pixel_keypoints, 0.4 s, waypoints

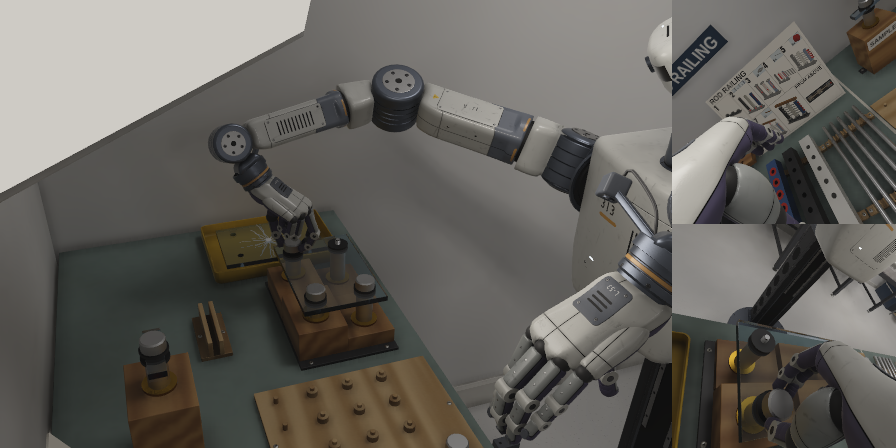R -83 34 1275, -1 86 50, 97 13 -21, 26, tips 15 26 124, 24 67 125, 7 68 125, -10 43 56, -22 42 51. L 207 164 637, -1 86 50, 96 -14 26, 96, tips 15 12 123, 21 -106 124, 4 -106 125, -13 -107 122, -28 -104 102. Base. Camera 1596, 0 -87 -50

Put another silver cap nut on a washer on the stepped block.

R454442500453521506458533494t501515496i499492498m500492497r500499500l501500500 L741604500 B500500500
